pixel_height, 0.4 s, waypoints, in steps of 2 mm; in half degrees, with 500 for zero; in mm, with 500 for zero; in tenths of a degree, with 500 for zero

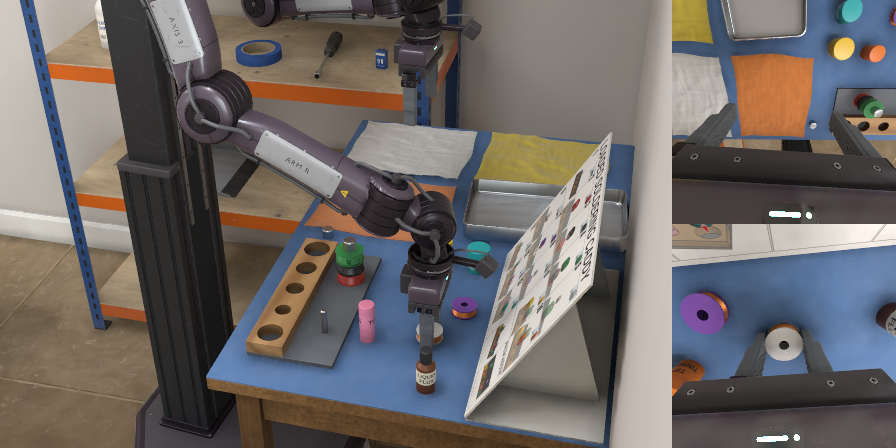R 108 961 1183, 0 100 0, -29 0 -96, 40. L 118 731 1530, 0 100 0, -37 0 -93, 110. Base. Camera 1755, -2 54 84, 100 4 0

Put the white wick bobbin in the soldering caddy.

R424287439500500500497 L420103512 B500500500
